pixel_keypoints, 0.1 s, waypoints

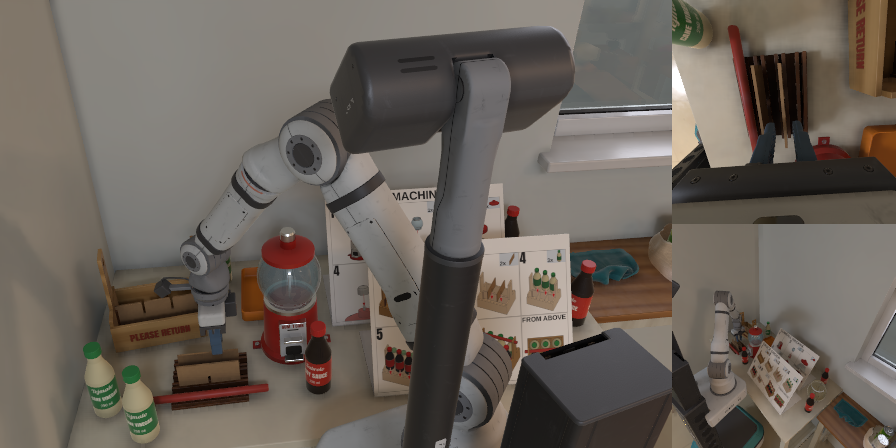R -237 237 1193, -2 84 54, -17 -54 83, 22. Base. Camera 943, 1 -84 -54

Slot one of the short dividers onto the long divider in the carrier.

R377626518383704517383682516 B499500500
